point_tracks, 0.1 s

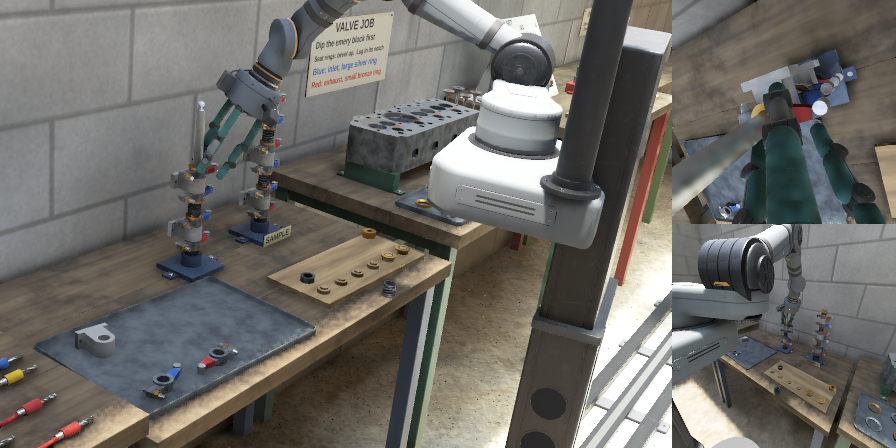R -255 -117 1792, -56 80 20, 16 -13 98, 53. Base. Camera 812, 12 -92 -37
0: (239.3, 114.1, 1.768)
1: (200.9, 165.4, 1.756)
2: (212.0, 163.0, 1.828)
base: (0.000, 0.000, 0.000)

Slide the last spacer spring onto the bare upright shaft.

0: (241.2, 111.7, 1.767)
1: (202.9, 163.1, 1.755)
2: (214.0, 160.7, 1.827)
